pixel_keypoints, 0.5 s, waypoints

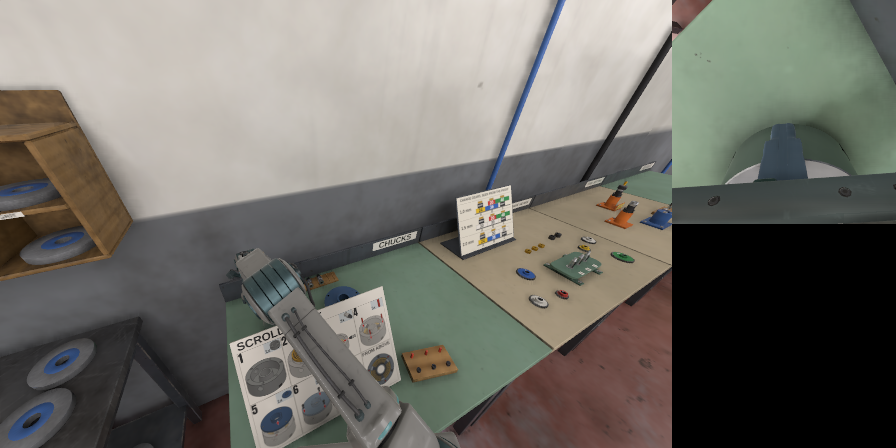R -290 311 858, 0 85 53, 15 -53 84, 0. Base. Camera 773, 0 -85 -53

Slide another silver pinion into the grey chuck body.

R413578484418617479421606491 B500500500
